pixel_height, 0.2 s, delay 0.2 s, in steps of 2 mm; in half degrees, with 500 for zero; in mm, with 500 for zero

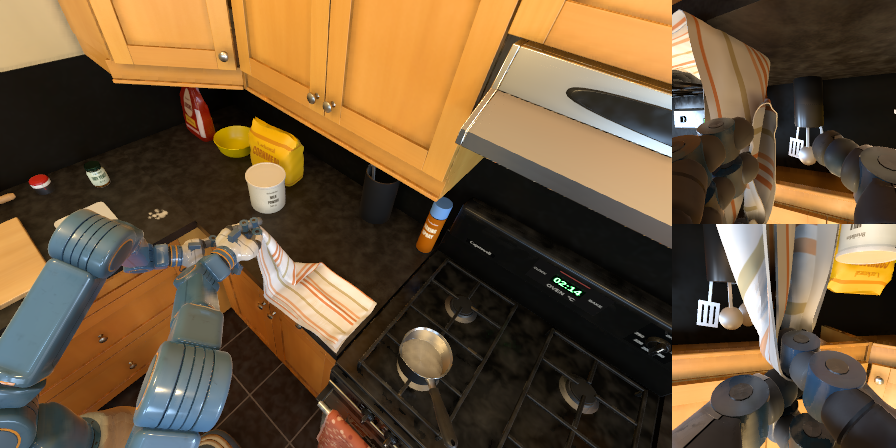R -162 656 567, 41 14 90, -91 0 41, 0, tips 0 4 111, 23 1 115, -22 -8 110. L -279 807 589, 85 35 39, -42 1 91, 39, tips 0 31 116, 15 -30 117, -15 -30 117. Camera 1870, 6 74 67, 100 -8 0

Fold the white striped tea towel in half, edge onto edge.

Rt500510491i492489492m507497498 L239251530501530496502t500501500i500499500m500499500
